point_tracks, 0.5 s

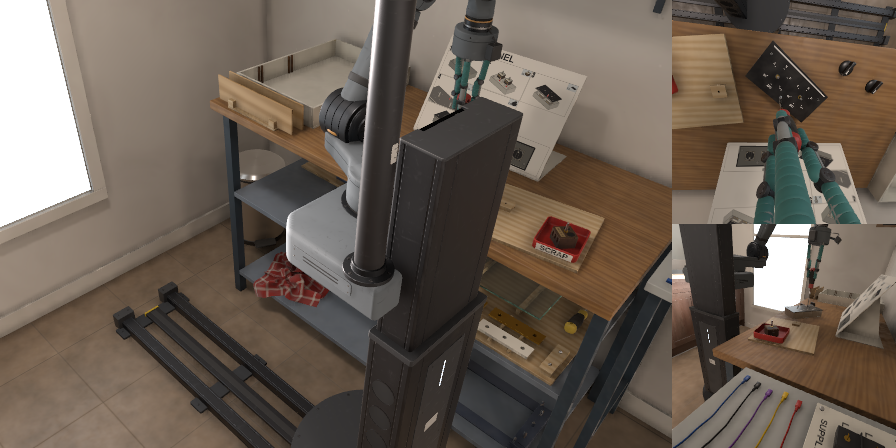R 315 -291 1502, -4 80 60, -100 2 -10, 31. Base. Camera 1745, 5 -80 -60
0: (470.2, 59.6, 1.430)
1: (471.7, 106.0, 1.505)
2: (451.7, 106.0, 1.500)
base: (0.000, 0.000, 0.000)

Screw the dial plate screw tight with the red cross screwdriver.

0: (470.2, 59.8, 1.430)
1: (462.8, 104.5, 1.510)
2: (460.6, 107.7, 1.495)
